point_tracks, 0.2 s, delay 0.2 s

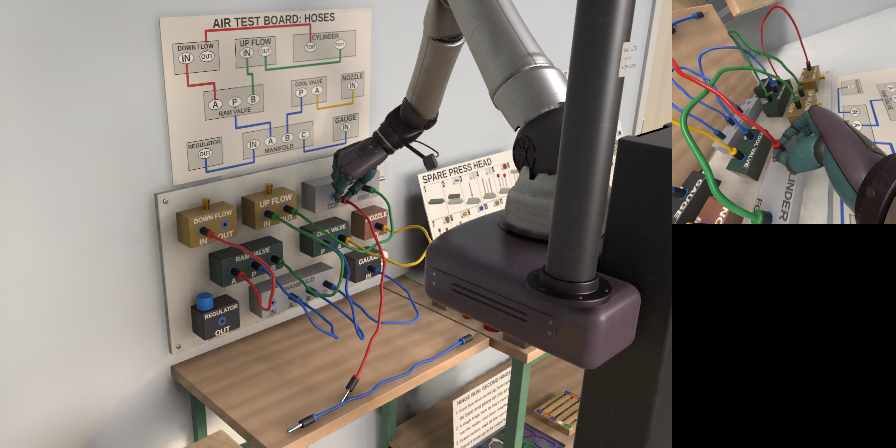R 16 -58 1447, -34 64 69, -78 22 -59, 1, tips 16 36 124, 16 59 125, 6 45 63, -10 43 56, -22 42 51. Base. Camera 1604, 0 -94 -35
0: (363.7, 155.2, 1.364)
1: (346.2, 194.4, 1.453)
2: (338.7, 196.3, 1.441)
3: (0.016, 0.036, 0.124)
4: (0.016, 0.059, 0.125)
5: (0.006, 0.045, 0.063)
6: (-0.010, 0.043, 0.056)
7: (-0.022, 0.042, 0.051)
base: (0.000, 0.000, 0.000)

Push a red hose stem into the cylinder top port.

0: (358.1, 153.4, 1.377)
1: (341.0, 192.2, 1.466)
2: (333.6, 194.0, 1.454)
3: (0.020, 0.070, 0.108)
4: (0.023, 0.026, 0.107)
7: (-0.021, 0.041, 0.052)
